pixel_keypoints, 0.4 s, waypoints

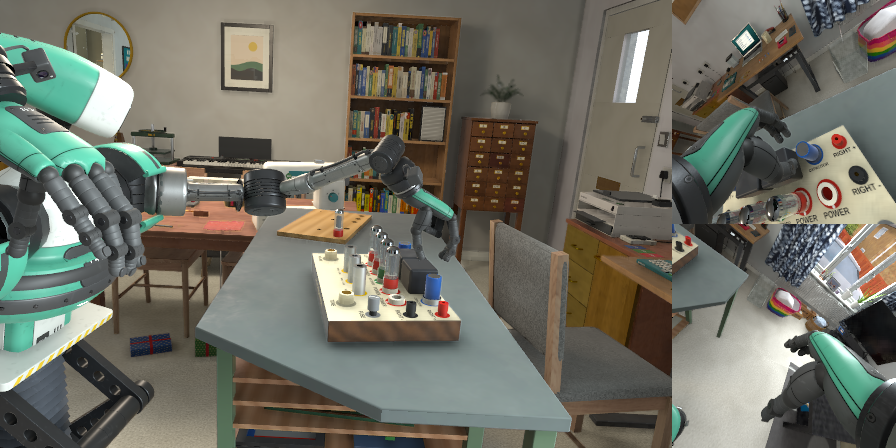R -243 25 461, -4 97 24, 99 8 -13, 96, tips 15 -12 123, 21 106 124, 4 106 125, -13 107 122, -28 104 102. L 193 59 989, -4 97 24, -98 1 -22, 34, tips 15 -23 124, 24 -73 126, 6 -71 125, -10 -42 57, -22 -41 51. Base. Camera 433, 5 -97 -24

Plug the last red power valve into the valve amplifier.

R229345498183532499297550499 L586416568568500561593497571t500500500i500501500m500500500r500501505l501502506 B500500500
